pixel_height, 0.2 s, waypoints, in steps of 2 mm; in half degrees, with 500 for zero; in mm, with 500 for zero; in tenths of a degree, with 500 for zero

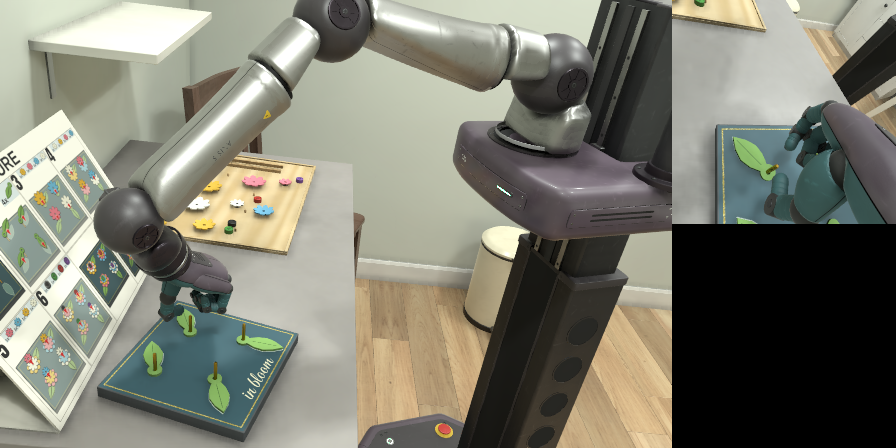R -153 549 699, -13 99 9, 73 4 68, 15, tips 17 26 106, 18 68 108, 6 44 74, -10 40 66, -21 39 59. Base. Camera 1429, 5 48 88, 99 -11 0

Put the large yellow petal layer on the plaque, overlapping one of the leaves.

R190309442500500500499t500500500i500500500m500500500r500500500l500500499 B500500500
